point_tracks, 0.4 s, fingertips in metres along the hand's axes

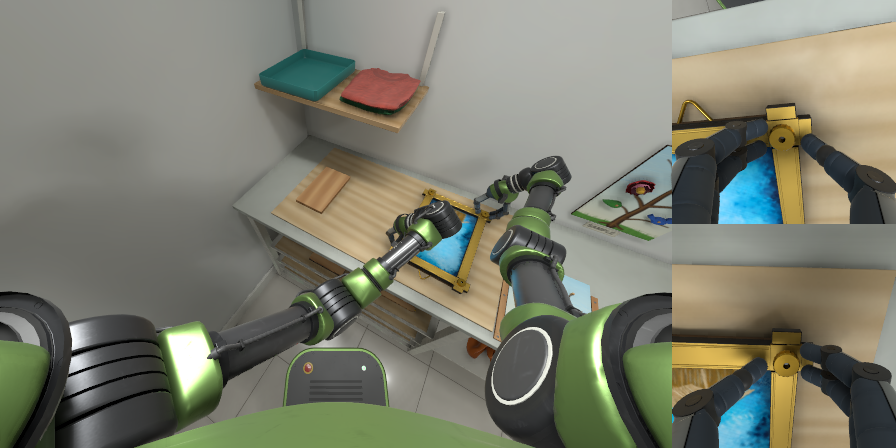R 576 -44 862, 3 58 81, 91 33 -27, 31, tips 0 -25 145, 12 24 147, -12 23 146. L 221 83 775, 2 60 80, -71 -56 43, 32, tips 0 25 145, 12 -24 146, -12 -24 147. Base. Head 0 55. Camera 1538, 0 -57 -82
0: (502.8, 189.6, 0.764)
1: (477.6, 209.4, 0.868)
2: (492.0, 213.6, 0.855)
3 thumb: (0.000, -0.025, 0.145)
4 index: (0.012, 0.024, 0.147)
5 middle: (-0.012, 0.023, 0.146)
10: (407.0, 226.7, 0.678)
11: (392.7, 242.4, 0.786)
12: (405.1, 251.5, 0.764)
13 thumb: (0.000, 0.025, 0.145)
14 index: (0.012, -0.024, 0.146)
15 middle: (-0.012, -0.024, 0.147)
base: (0.000, 0.000, 0.000)
head: (0.002, 0.961)

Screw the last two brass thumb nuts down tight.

0: (503.0, 189.5, 0.763)
1: (479.0, 209.7, 0.866)
2: (490.9, 213.2, 0.855)
3 thumb: (0.000, -0.020, 0.145)
4 index: (0.012, 0.018, 0.147)
5 middle: (-0.012, 0.020, 0.146)
10: (407.0, 226.6, 0.678)
11: (393.7, 243.1, 0.784)
12: (404.2, 250.7, 0.765)
13 thumb: (0.000, 0.021, 0.145)
14 index: (0.012, -0.020, 0.146)
15 middle: (-0.012, -0.019, 0.147)
head: (0.001, 0.960)
